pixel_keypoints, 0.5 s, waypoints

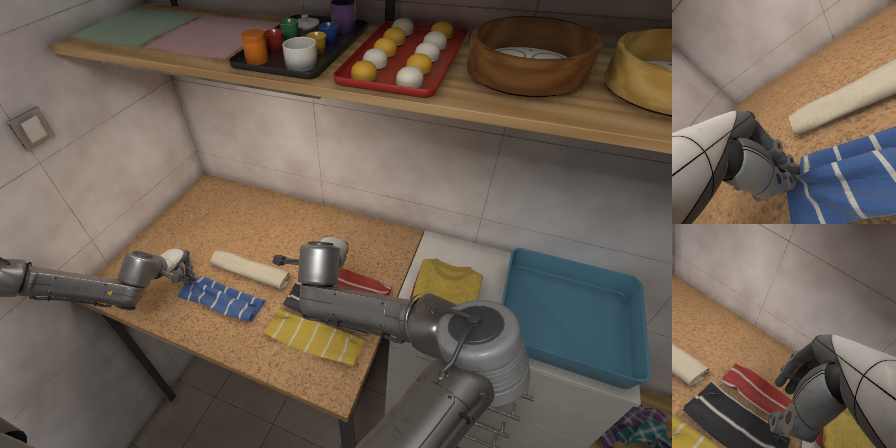R -25 113 1000, -6 61 79, 31 -74 60, 32, tips 15 26 134, 25 75 135, 6 74 135, -11 43 71. L -451 163 1256, 7 65 76, -14 76 -64, 0, tips 17 -42 135, 27 -53 135, 9 -54 136, -11 -46 60. Base. Camera 1806, -5 -72 -69

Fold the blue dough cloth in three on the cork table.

R491525500485583498492553502t500500500i500500500m500501500r500500499 L347531530354580509359570517t502479492i496510496m497510494r500501501 B500500500
